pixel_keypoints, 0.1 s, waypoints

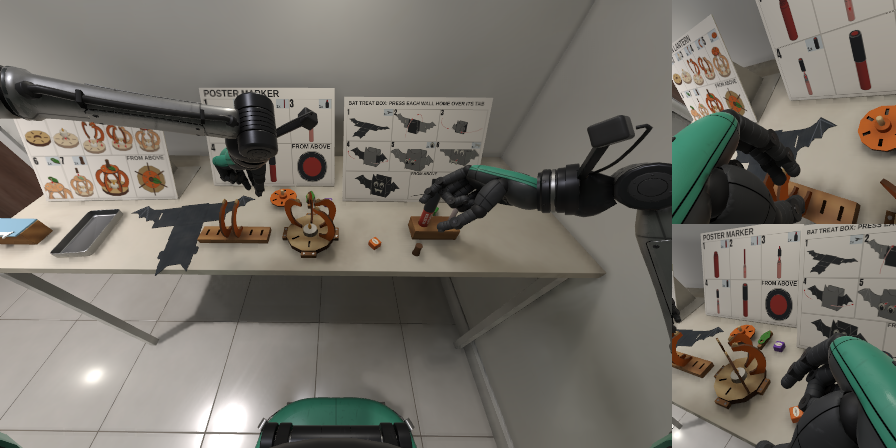R 173 -23 388, -75 53 39, -16 -73 66, 34, tips 15 13 124, 15 81 125, 7 43 74, -10 40 66, -22 39 59. L -181 -82 496, -9 60 80, 68 62 -39, 15, tips 15 -32 124, 24 -61 126, 7 -62 125, -10 -40 66, -21 -39 60. Base. Head 0 40. Camera 488, 0 -68 -73

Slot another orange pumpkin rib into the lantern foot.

R669412499605496496590461505t500500500i500500500m500500499r500500500l500499499 L399372509417451506405437503t500500500m500501500r500500500l500500500 B500501500 E501500
